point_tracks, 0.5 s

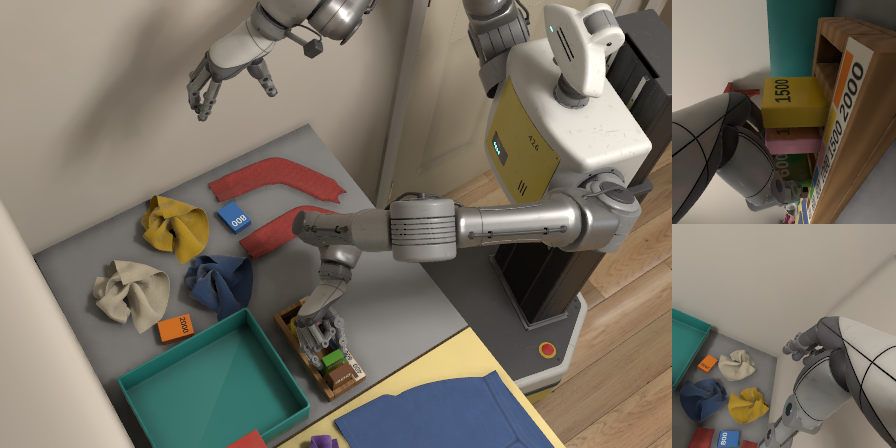R -162 -201 1312, -6 52 85, -94 26 -22, 104, tips 9 -10 133, 25 112 135, 7 113 135, -11 113 131. L -15 258 1544, 32 95 7, 79 -31 52, 24, tips 14 -21 134, 17 -73 136, 7 -49 68, -11 -46 60. Base. Camera 1504, 6 -52 -85
0: (232.6, 49.2, 1.210)
1: (272.4, 92.3, 1.326)
2: (199.7, 109.5, 1.298)
3: (0.009, -0.010, 0.133)
4: (0.025, 0.112, 0.135)
5: (0.007, 0.113, 0.135)
6: (-0.011, 0.113, 0.131)
10: (307.3, 298.0, 1.535)
11: (336.0, 351.9, 1.556)
12: (318.0, 360.7, 1.533)
13: (0.014, -0.021, 0.134)
14: (0.017, -0.073, 0.136)
15: (0.007, -0.049, 0.068)
16: (-0.011, -0.046, 0.060)
base: (0.000, 0.000, 0.000)

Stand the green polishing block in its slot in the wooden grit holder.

0: (232.4, 49.4, 1.210)
1: (272.2, 92.5, 1.326)
2: (199.5, 109.7, 1.298)
10: (307.5, 298.3, 1.536)
11: (336.6, 351.8, 1.557)
12: (317.6, 361.1, 1.533)
13: (0.014, -0.020, 0.134)
14: (0.017, -0.075, 0.136)
